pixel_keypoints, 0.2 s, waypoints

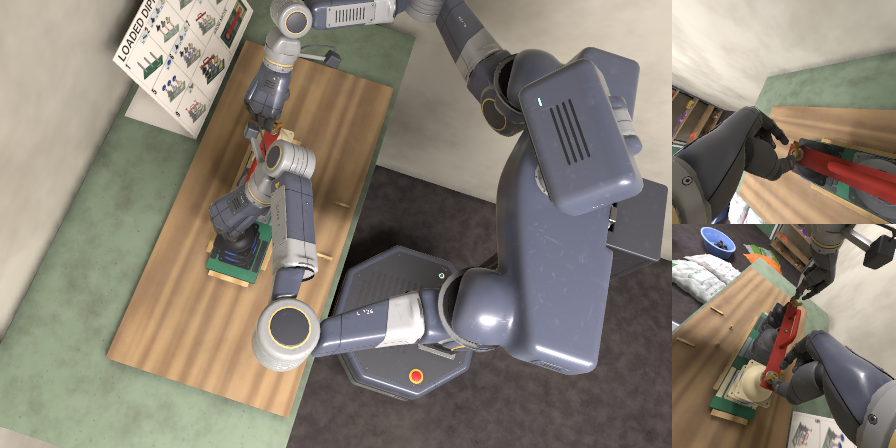R -134 -220 1237, -10 32 94, -38 86 -34, 7, tips 15 31 124, 15 62 125, 7 43 73, -10 40 65, -21 39 59. L -207 -5 1156, -10 33 94, 89 -40 23, 9, tips 15 -30 124, 15 -64 126, 6 -44 74, -10 -40 66, -22 -39 60. Base. Camera 1343, 10 -32 -94

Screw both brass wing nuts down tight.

R436303506441338506433356504t500499500i500502500m499500501r500500501l500500499 L393464507405492507389501506t500500500i500500500m500500501r499500500l500500500 B500500500
